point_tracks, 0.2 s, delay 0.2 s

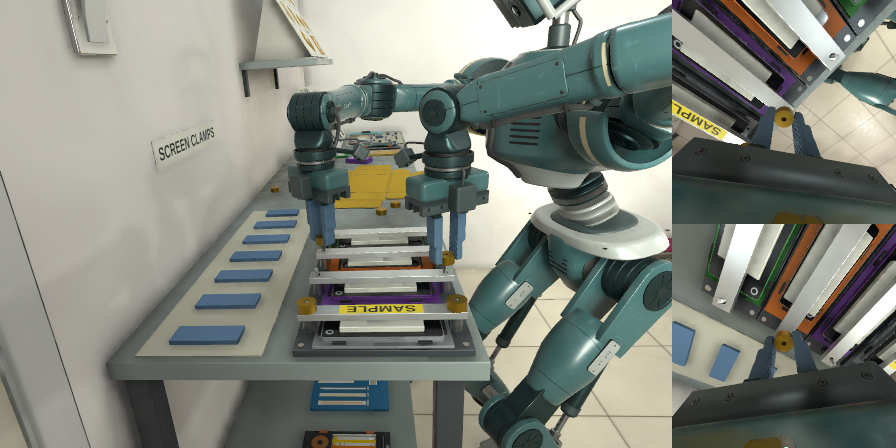R -24 19 769, 7 94 34, 64 22 -74, 24. L 164 43 661, 7 94 35, 92 -19 34, 25. Base. Camera 343, -7 -94 -34
0: (315.3, 166.4, 0.728)
1: (313.8, 231.2, 0.785)
2: (329.5, 237.3, 0.753)
10: (446.4, 173.2, 0.620)
11: (457.1, 248.4, 0.669)
12: (432.1, 254.8, 0.654)
base: (0.000, 0.000, 0.000)

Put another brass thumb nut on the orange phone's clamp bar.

0: (315.8, 169.2, 0.730)
1: (317.5, 233.8, 0.785)
2: (325.6, 239.7, 0.757)
10: (447.2, 176.6, 0.621)
11: (455.7, 253.3, 0.665)
12: (434.4, 256.0, 0.660)
